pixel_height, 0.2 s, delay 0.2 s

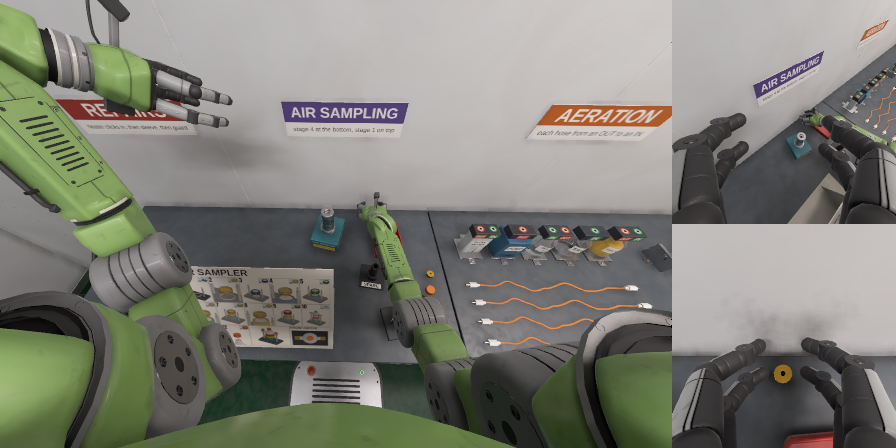R 148 746 608, 0 59 81, 100 -1 0, 39, tips 18 -27 146, 18 27 147, -18 27 147, -18 -26 147. L -235 205 418, 56 57 60, 73 0 -68, 85, tips 18 50 147, 18 -50 147, -18 -50 147, -18 50 147. Base. Camera 800, 0 82 57, 100 0 0

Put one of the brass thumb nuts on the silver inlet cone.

R369206054500500500499i500500500 L206099595500500500501t500500500i500500500m500500500r500501500 B500500500
